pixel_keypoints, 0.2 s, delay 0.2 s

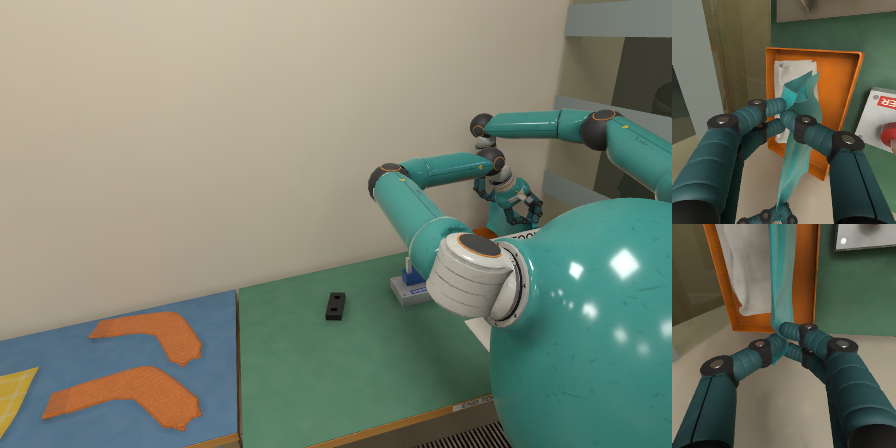R 491 -88 1252, 30 82 49, -93 37 -6, 0, tips 0 -7 142, 12 4 145, -12 6 144. L 534 -14 1093, 65 60 46, -72 67 15, 0, tips 0 5 142, 12 -6 146, -12 -5 145. Base. Camera 1535, -10 -88 -46

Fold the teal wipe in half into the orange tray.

R649406500t500517491i500485491m500486493 L672450500t500483490i500517491m500516492 B500500500
